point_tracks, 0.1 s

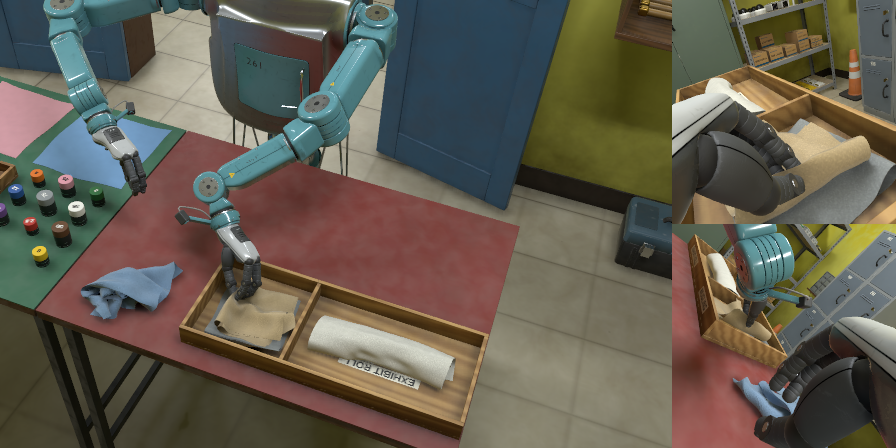R -441 -83 1666, 18 90 40, 54 25 -80, 25, tips 15 27 124, 21 67 125, 4 67 125. L -206 142 1559, -15 96 22, -86 -23 46, 0, tips 16 -43 123, 21 -57 125, 4 -58 125. Base. Camera 2025, 6 -71 -70
0: (118.8, 133.9, 1.618)
1: (131.6, 183.1, 1.684)
2: (138.4, 187.4, 1.648)
3: (0.015, 0.027, 0.124)
4: (0.021, 0.067, 0.125)
5: (0.004, 0.067, 0.125)
10: (242.1, 235.7, 1.533)
11: (231.4, 290.3, 1.564)
12: (239.1, 293.0, 1.554)
13: (0.016, -0.043, 0.123)
14: (0.021, -0.057, 0.125)
15: (0.004, -0.058, 0.125)
base: (0.000, 0.000, 0.000)

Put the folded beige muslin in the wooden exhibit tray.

0: (118.8, 133.8, 1.618)
1: (131.6, 183.1, 1.684)
2: (138.4, 187.3, 1.648)
4: (0.021, 0.066, 0.125)
10: (242.3, 236.0, 1.533)
11: (231.2, 290.4, 1.564)
12: (239.0, 293.2, 1.555)
13: (0.017, -0.056, 0.118)
14: (0.020, -0.046, 0.121)
15: (0.004, -0.053, 0.123)
